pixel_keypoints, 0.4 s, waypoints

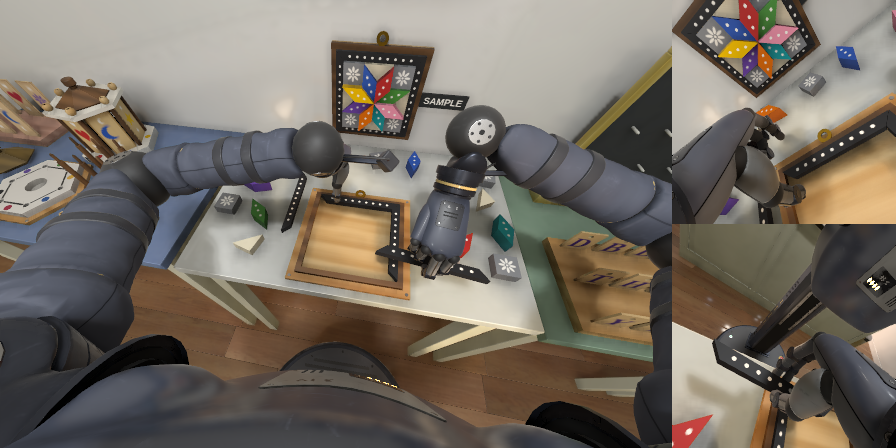R 176 70 434, 1 57 82, -33 78 -54, 14, tips 15 30 124, 24 58 126, 6 59 125, -10 42 56, -22 42 51. L 9 -95 551, 1 50 87, -16 86 -49, 45, tips 15 -6 124, 15 -88 126, 6 -44 74, -10 -41 64, -22 -39 58. Base. Camera 491, 0 -56 -83

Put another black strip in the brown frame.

R529498552523545531522559548t501513497i498492497m500494498r500500500l501500500 L427370493437448492445421490t500500500i500501500m500500500r500500501l501501502 B500500500
